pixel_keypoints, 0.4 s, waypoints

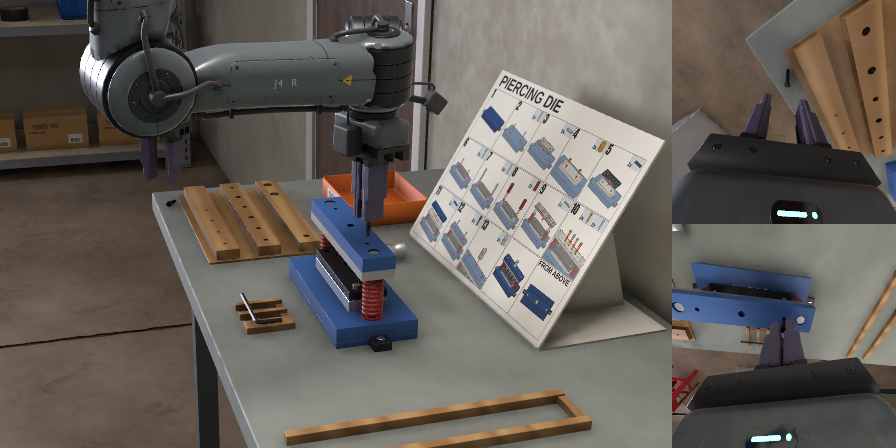R 41 -19 1291, -2 94 35, 57 30 -77, 8. L -298 -87 1743, -2 94 34, 91 16 -38, 36. Base. Camera 605, 1 -94 -35

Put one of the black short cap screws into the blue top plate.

R533342500526474499536481503 L324321500341427500313420501 B500500500
